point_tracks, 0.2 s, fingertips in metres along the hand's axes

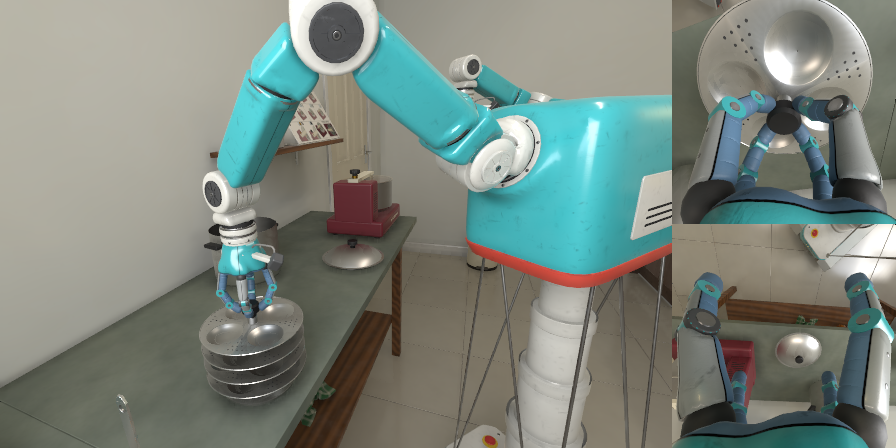R 388 -249 1036, 5 96 29, -89 18 -42, 126, tips 0 -73 123, 72 0 123, 0 72 123, -72 0 123. L -156 147 603, 6 95 31, 13 30 -95, 26, tips 0 20 123, 20 0 123, 0 -20 122, -20 0 122. Base. Camera 467, -5 -96 -29
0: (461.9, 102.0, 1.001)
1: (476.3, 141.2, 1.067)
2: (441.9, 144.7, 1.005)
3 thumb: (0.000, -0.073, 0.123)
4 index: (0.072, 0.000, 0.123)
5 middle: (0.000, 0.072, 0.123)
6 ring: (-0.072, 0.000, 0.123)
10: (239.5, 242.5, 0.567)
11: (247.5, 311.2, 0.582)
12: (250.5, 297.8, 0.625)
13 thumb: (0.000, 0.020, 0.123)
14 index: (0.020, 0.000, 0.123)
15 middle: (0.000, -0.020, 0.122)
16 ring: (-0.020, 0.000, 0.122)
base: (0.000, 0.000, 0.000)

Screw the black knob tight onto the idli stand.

0: (461.9, 102.1, 1.001)
1: (476.3, 141.3, 1.067)
2: (442.0, 144.8, 1.005)
10: (239.7, 242.0, 0.567)
11: (244.0, 308.4, 0.590)
12: (254.4, 299.4, 0.617)
13 thumb: (0.000, 0.010, 0.118)
14 index: (0.005, 0.000, 0.116)
15 middle: (0.000, -0.007, 0.116)
16 ring: (-0.006, 0.000, 0.116)
